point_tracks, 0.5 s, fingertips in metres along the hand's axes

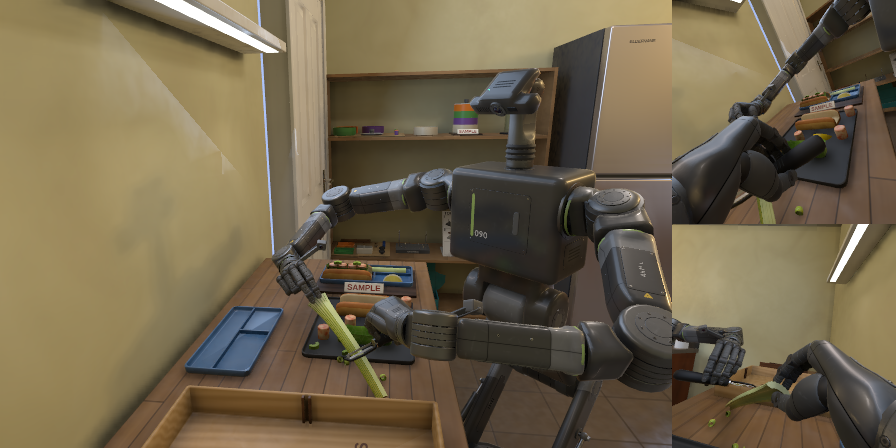R -47 167 950, 49 66 -57, -23 -54 -81, 7, tips 15 33 124, 24 55 125, 6 55 126, -10 43 56, -22 42 51. L 117 223 856, 0 66 75, 46 67 -59, 19, tips 15 -30 123, 21 -65 126, 4 -64 125, -11 -63 122, -23 -48 103. Base. Camera 1404, -2 -97 -26
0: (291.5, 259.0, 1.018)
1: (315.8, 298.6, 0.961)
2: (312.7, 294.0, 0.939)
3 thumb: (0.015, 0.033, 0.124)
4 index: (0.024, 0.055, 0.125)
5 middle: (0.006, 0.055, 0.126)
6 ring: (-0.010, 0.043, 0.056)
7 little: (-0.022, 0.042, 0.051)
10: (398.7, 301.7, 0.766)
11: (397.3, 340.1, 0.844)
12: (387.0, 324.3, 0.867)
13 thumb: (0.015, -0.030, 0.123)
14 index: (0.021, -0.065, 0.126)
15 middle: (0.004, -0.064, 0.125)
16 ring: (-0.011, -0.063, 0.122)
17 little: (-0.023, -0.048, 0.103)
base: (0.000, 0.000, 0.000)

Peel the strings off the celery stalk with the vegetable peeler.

0: (291.1, 260.0, 1.020)
1: (314.0, 299.6, 0.958)
2: (313.7, 295.0, 0.943)
3 thumb: (0.017, 0.046, 0.120)
4 index: (0.023, 0.049, 0.122)
5 middle: (0.006, 0.049, 0.122)
6 ring: (-0.011, 0.044, 0.055)
10: (356.8, 262.1, 0.832)
11: (358.3, 297.3, 0.918)
12: (352.9, 288.5, 0.932)
13 thumb: (0.016, -0.057, 0.112)
14 index: (0.020, -0.053, 0.122)
15 middle: (0.004, -0.056, 0.122)
16 ring: (-0.011, -0.058, 0.120)
17 little: (-0.023, -0.047, 0.103)
